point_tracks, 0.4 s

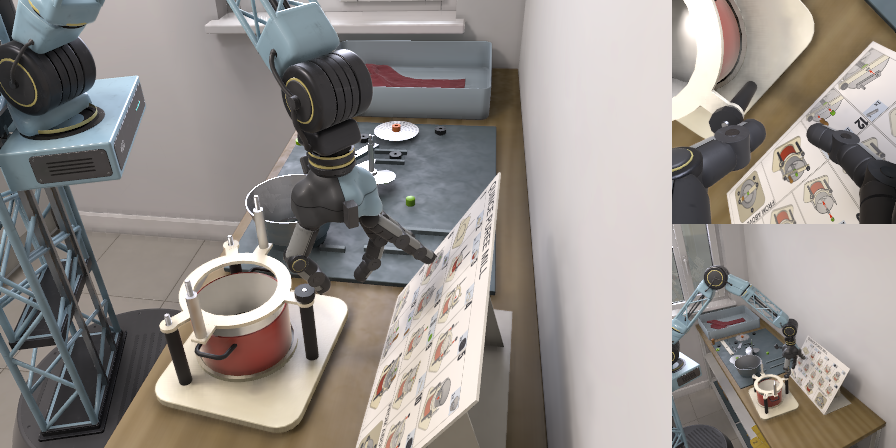R 6 72 876, 6 83 56, 93 -25 27, 37, tips 0 -29 175, 30 122 160, 0 31 178, -30 125 157. Base. Camera 711, -7 -83 -56
0: (334.1, 202.4, 0.809)
1: (320.8, 278.8, 0.868)
2: (357.6, 267.8, 0.884)
3: (0.000, -0.029, 0.175)
4: (0.030, 0.122, 0.160)
5: (0.000, 0.031, 0.178)
6: (-0.030, 0.125, 0.157)
base: (0.000, 0.000, 0.000)

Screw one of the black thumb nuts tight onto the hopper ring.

0: (324.0, 217.9, 0.781)
1: (309.3, 296.4, 0.840)
2: (351.5, 283.3, 0.857)
3: (0.000, -0.036, 0.176)
4: (0.030, 0.126, 0.156)
